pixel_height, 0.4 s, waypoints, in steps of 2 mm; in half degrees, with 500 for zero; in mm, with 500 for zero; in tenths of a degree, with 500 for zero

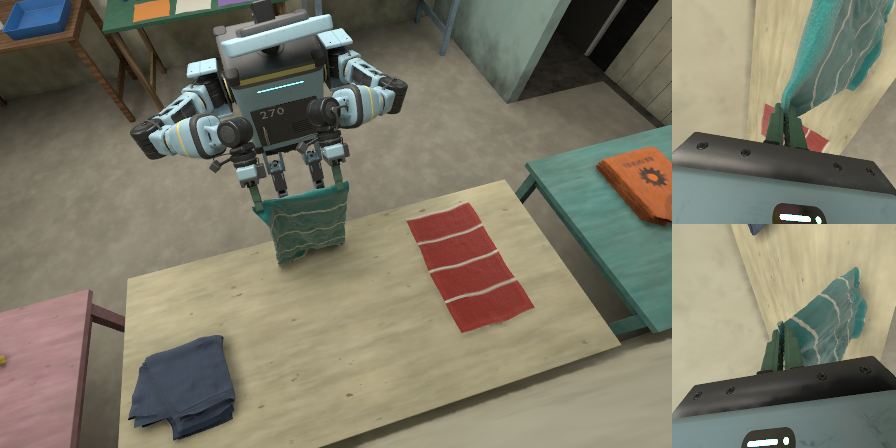R -249 751 504, 17 80 -58, -22 60 77, 4. L -19 749 569, 18 79 -58, -21 61 77, 4. Base. Camera 2000, -3 86 50, 100 4 0

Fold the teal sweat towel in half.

R263223607487501497496 L342202608488500497496 B500500500
